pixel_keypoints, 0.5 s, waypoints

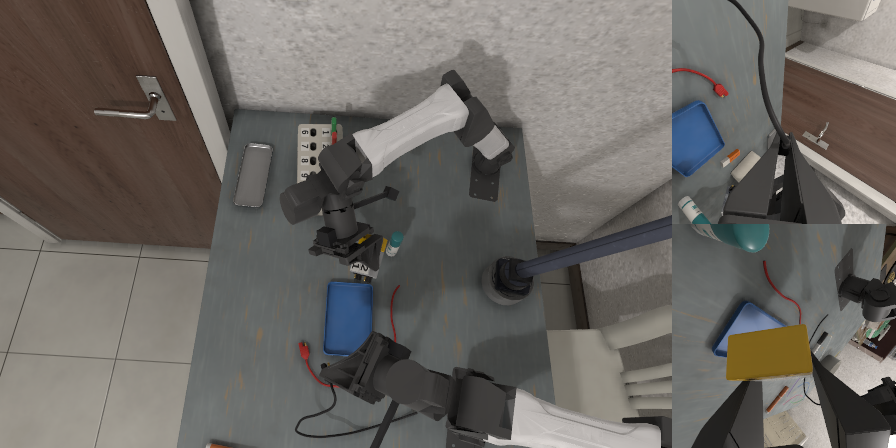R 58 75 903, 19 89 42, 72 16 -67, 51. L -13 251 760, -76 -20 62, -48 -48 -73, 9. Camera 988, 4 -39 -92

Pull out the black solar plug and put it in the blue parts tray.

R484500527476579506504581543 L532746538495690582504694565
